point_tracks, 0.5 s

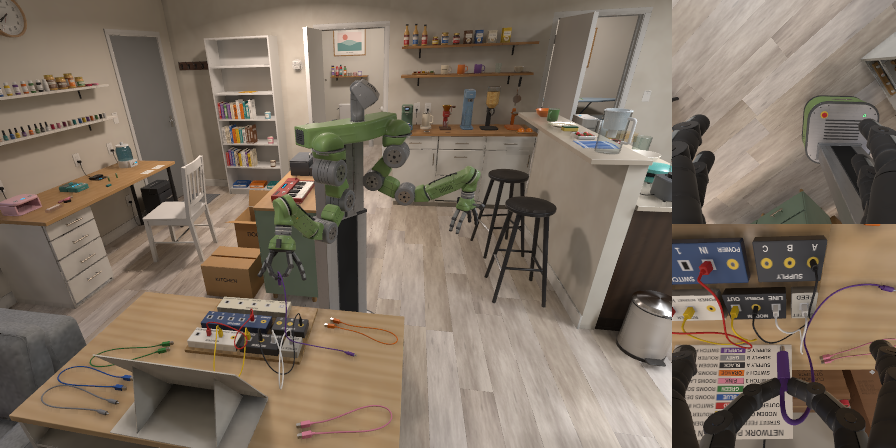R -199 189 1323, -5 100 -6, 99 4 -17, 126, tips 18 -83 142, 18 82 143, -18 8 144, -18 -9 143. L 620 8 1794, 4 90 43, -79 29 -54, 126, tips 18 74 147, 18 -74 147, -18 -74 147, -18 74 147. Base. Camera 1775, -4 -90 -43
0: (281.6, 242.3, 1.331)
1: (260.1, 274.4, 1.336)
2: (299.3, 277.2, 1.311)
3: (0.018, -0.083, 0.142)
4: (0.018, 0.082, 0.143)
5: (-0.018, 0.008, 0.144)
6: (-0.018, -0.009, 0.143)
10: (465.6, 201.7, 1.743)
11: (453.4, 229.1, 1.755)
12: (471.7, 220.4, 1.833)
13: (0.018, 0.074, 0.147)
14: (0.018, -0.074, 0.147)
15: (-0.018, -0.074, 0.147)
16: (-0.018, 0.074, 0.147)
base: (0.000, 0.000, 0.000)

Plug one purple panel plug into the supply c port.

0: (281.8, 242.1, 1.331)
1: (260.3, 274.3, 1.335)
2: (299.5, 277.0, 1.311)
4: (0.018, 0.083, 0.143)
5: (-0.018, -0.007, 0.137)
6: (-0.018, 0.006, 0.137)
10: (465.8, 201.8, 1.743)
11: (453.6, 229.2, 1.755)
12: (471.9, 220.5, 1.834)
base: (-0.045, -0.001, 0.001)
